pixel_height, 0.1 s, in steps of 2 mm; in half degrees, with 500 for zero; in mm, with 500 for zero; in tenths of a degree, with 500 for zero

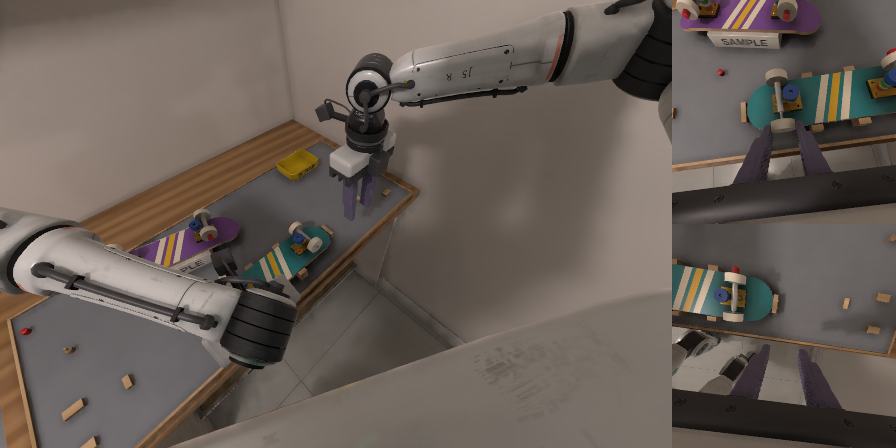R 48 404 365, -1 100 0, 69 0 73, 44. L -168 478 160, -36 87 35, 69 0 72, 35. Base. Camera 1350, 0 79 62, 100 0 0

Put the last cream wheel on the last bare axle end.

R356206473 L246307436500499500491 B500500500
